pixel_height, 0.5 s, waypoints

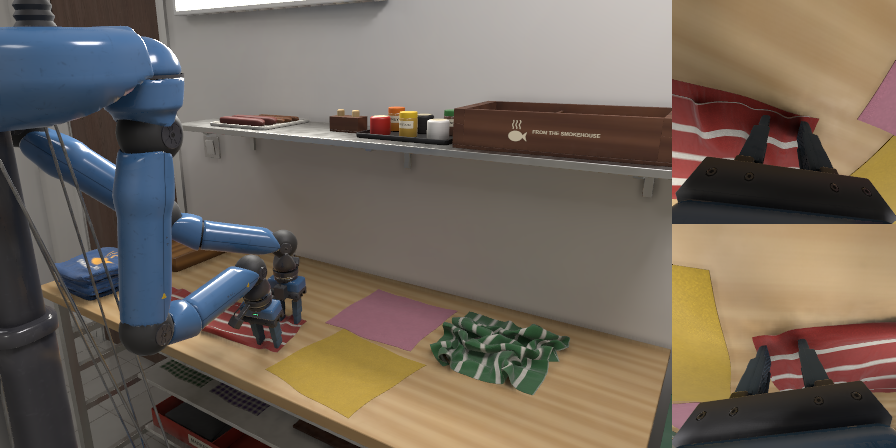R -185 706 1250, 11 96 24, -92 1 39, 40. L -143 708 1381, 3 100 6, 92 0 -40, 40. Base. Camera 724, -1 30 95, 100 2 0

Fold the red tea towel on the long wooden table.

R268339015500500500494 L288317012500500500493 B500500500
